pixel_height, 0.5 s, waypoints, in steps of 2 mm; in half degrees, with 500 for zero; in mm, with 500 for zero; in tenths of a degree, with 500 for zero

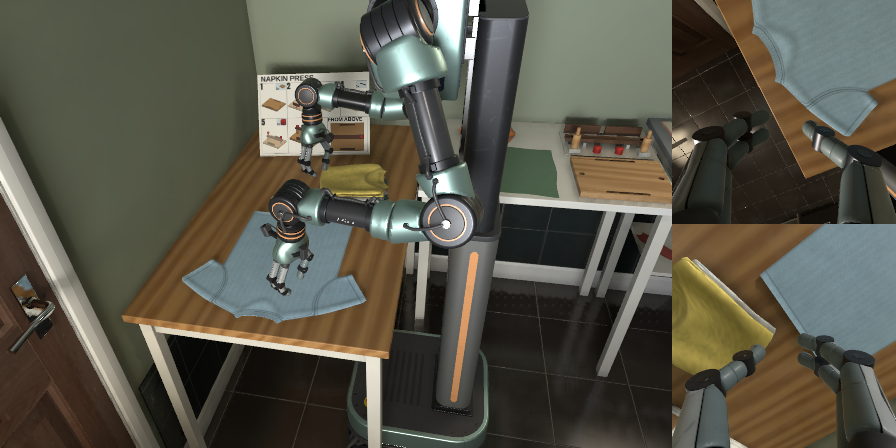R -98 797 1342, 3 99 -12, -70 -7 -71, 35, tips 0 -30 145, 12 23 146, -12 23 146. L -143 800 856, -10 99 9, 65 0 76, 36, tips 0 29 145, 12 -24 146, -12 -24 146. Base. Camera 1740, -3 60 80, 100 5 0

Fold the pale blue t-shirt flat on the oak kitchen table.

R343207422486569493497t500504500i500501500m500501500 L347274423508561515496t500495500i500499500m500499500 B500500500
